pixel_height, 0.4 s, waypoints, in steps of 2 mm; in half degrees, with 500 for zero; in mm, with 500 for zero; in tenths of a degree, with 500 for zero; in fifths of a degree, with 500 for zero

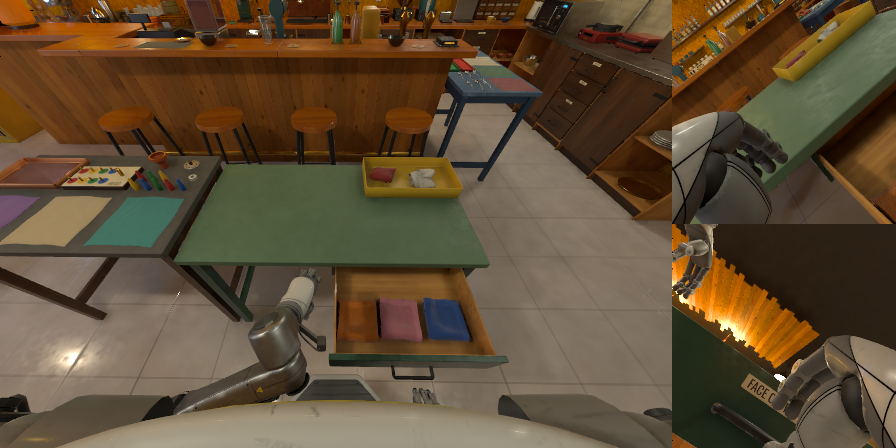R 234 818 31, 0 33 95, 0 -95 33, 30, tips 15 28 134, 25 74 135, 6 74 135, -11 75 131. L -69 631 252, 5 98 22, -19 22 -96, 87, tips 10 0 135, 25 -105 136, 7 -103 135, -11 -103 131. Base. Head 0 50. Camera 1515, 0 77 64, 100 0 0

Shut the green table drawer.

R416397349500500500501t500500500i500499500m500500500r500501500 L288295443511506498498t500499499i500504499m499502500r500502500
